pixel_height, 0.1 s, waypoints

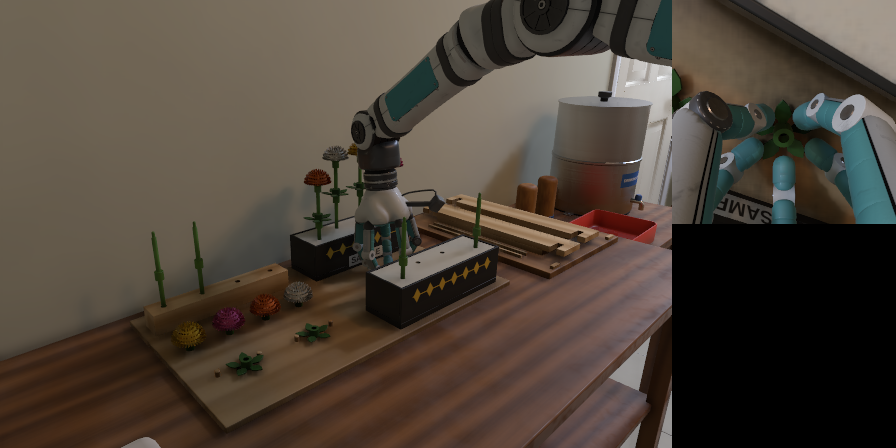R 90 409 882, 9 99 -11, -97 6 -24, 33, tips 0 -25 146, 23 -8 147, 14 20 147, -14 20 147, -23 -8 146. Base. Camera 441, -1 34 94, 100 2 0

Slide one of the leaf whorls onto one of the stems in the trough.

R387267029500501500501t500499499i500500500m500500500r500500500l500500500 B500500500
